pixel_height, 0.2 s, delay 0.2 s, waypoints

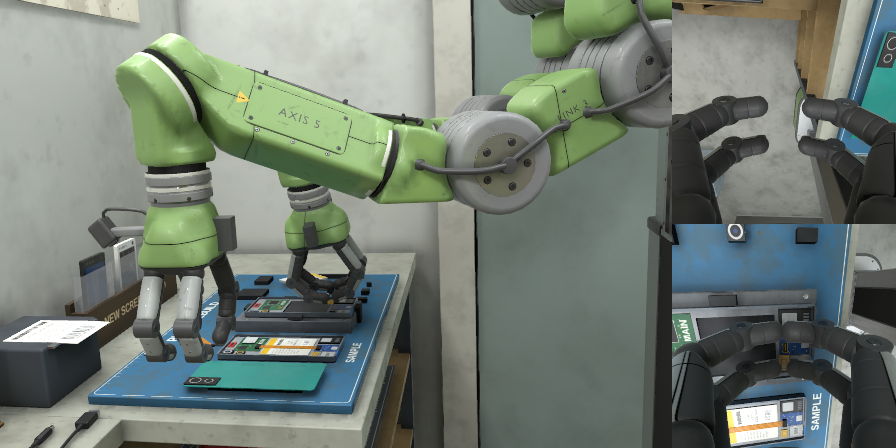R -19 300 974, 16 98 13, 97 -14 -18, 0, tips 18 -7 130, 18 6 130, -18 9 131, -18 -10 131. L -149 239 615, 0 100 0, 17 0 99, 25, tips 18 21 130, 18 -20 131, -18 -20 130, -18 21 131. Base. Camera 349, -1 19 98, 100 5 0

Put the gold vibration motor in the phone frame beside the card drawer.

R333300047499500500500t500501500i500499499m500496498r500505498 L195353110500500500499t500499500i500500500m500500500r500500500 B500500500
